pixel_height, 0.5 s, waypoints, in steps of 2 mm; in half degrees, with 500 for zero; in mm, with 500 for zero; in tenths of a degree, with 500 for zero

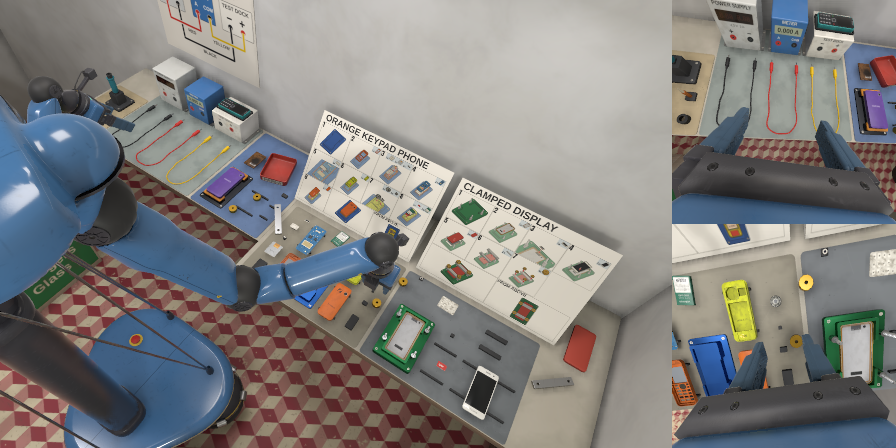R 185 987 550, 11 98 18, 86 0 -52, 50. L -585 890 1020, 41 77 50, 78 0 -63, 94. Base. Camera 1879, 6 80 60, 100 -8 0

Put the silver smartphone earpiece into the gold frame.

R333232445530493484494 L118118494 B500500500
